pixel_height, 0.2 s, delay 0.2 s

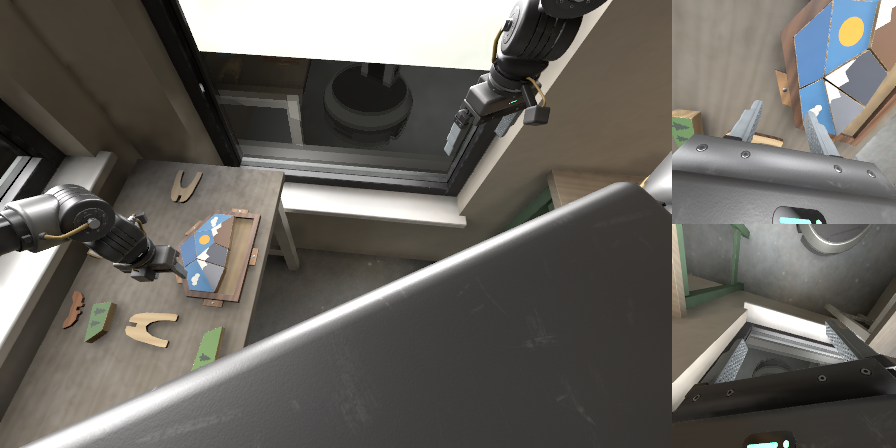R 274 452 428, 0 100 0, -92 0 -40, 110. L -408 721 246, 0 100 0, 100 0 2, 59. Base. Camera 778, 0 88 47, 100 0 0

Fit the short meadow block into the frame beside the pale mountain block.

R476138327 L116301058500497500500 B500500500
